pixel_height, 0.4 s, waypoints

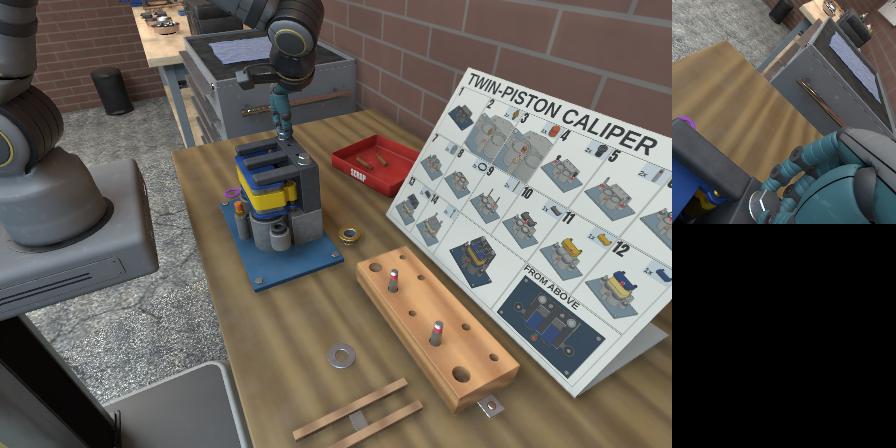R -96 281 631, 1 100 0, -31 1 95, 4, tips 13 31 103, 22 52 106, 5 44 103. Base. Camera 457, -2 62 79, 100 3 0

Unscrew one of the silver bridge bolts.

R283130176500372501496t508518492i495481492m500502501 B500500500
